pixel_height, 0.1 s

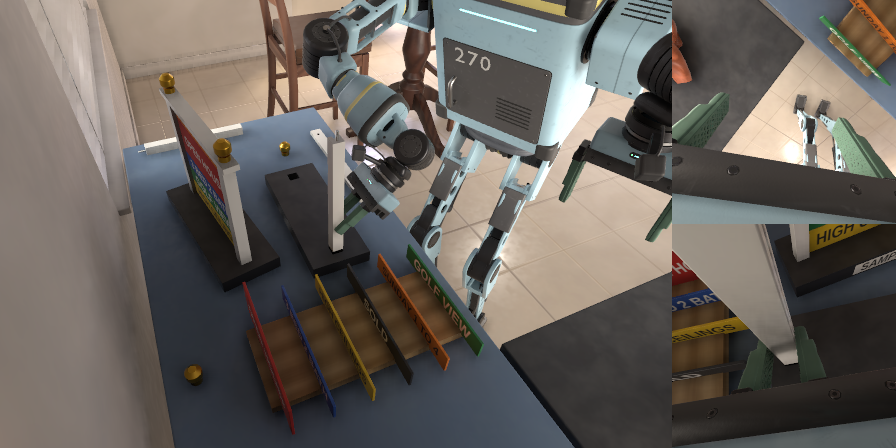R 6 656 675, -70 65 -30, -40 0 92, 24. L 385 442 480, 0 100 0, -74 0 67, 110. Base. Camera 761, 0 70 72, 100 0 0

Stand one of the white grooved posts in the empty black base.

R337224098500500500476 L608210319
